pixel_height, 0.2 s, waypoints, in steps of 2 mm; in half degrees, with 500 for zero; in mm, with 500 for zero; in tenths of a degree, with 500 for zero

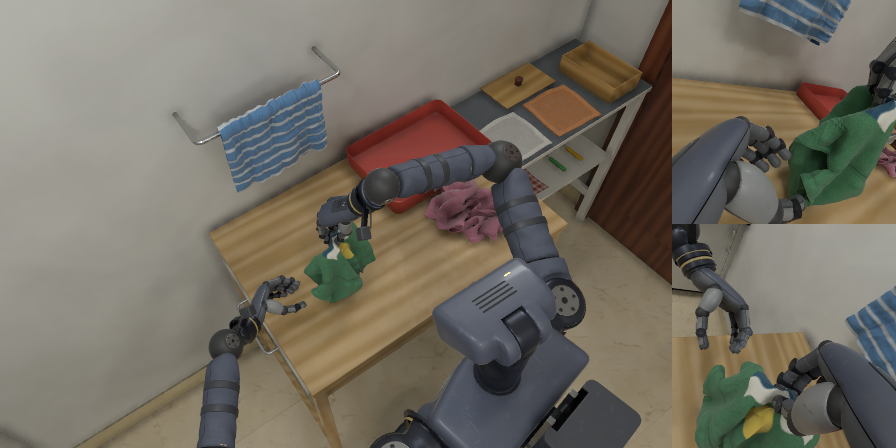R -82 1040 699, 0 100 0, -98 0 21, 0, tips 17 46 122, 22 59 126, 4 56 124, -13 52 121, -28 53 109. L -185 1150 620, 84 46 29, 33 0 -95, 41, tips 15 -20 124, 21 -76 125, 4 -75 125, -13 -76 122, -28 -79 109. Base. Camera 2099, -7 81 58, 100 8 0

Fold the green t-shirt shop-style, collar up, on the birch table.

R336239530t504533478i498474488m500490495r500500500l500500500 L303292472500500500501t500501500i500500500m500500500r500500500l500501500 B500500500
